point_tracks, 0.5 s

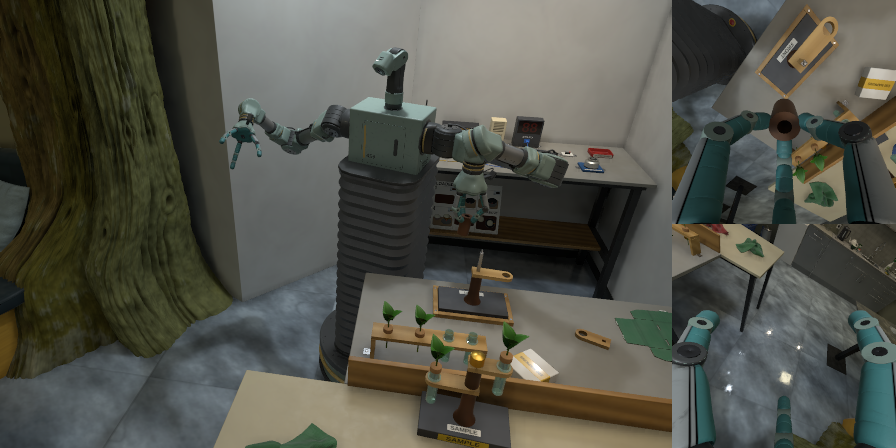R -368 -264 1836, -8 83 -55, -99 -2 12, 142, tips 0 -82 147, 71 41 147, -71 41 147. L 386 -22 1463, -1 86 51, 89 24 -39, 26, tips 0 25 146, 21 -11 146, -13 -7 146. Base. Camera 1058, 2 -86 -50
0: (243.1, 129.5, 1.902)
1: (258.1, 152.9, 1.826)
2: (216.4, 152.7, 1.846)
3: (0.000, -0.082, 0.147)
4: (0.071, 0.041, 0.147)
5: (-0.071, 0.041, 0.147)
10: (470.1, 179.3, 1.402)
11: (471.7, 217.5, 1.454)
12: (456.4, 213.9, 1.472)
13: (0.000, 0.025, 0.146)
14: (0.021, -0.011, 0.146)
15: (-0.013, -0.007, 0.146)
base: (0.000, 0.000, 0.000)

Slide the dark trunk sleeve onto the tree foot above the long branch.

0: (243.5, 129.3, 1.903)
1: (258.6, 152.5, 1.828)
2: (216.9, 152.5, 1.847)
10: (470.5, 178.9, 1.403)
11: (469.5, 216.5, 1.458)
12: (459.3, 214.0, 1.470)
13: (0.000, 0.013, 0.141)
14: (0.009, -0.001, 0.140)
15: (-0.005, -0.001, 0.142)
base: (-0.038, 0.062, 0.006)
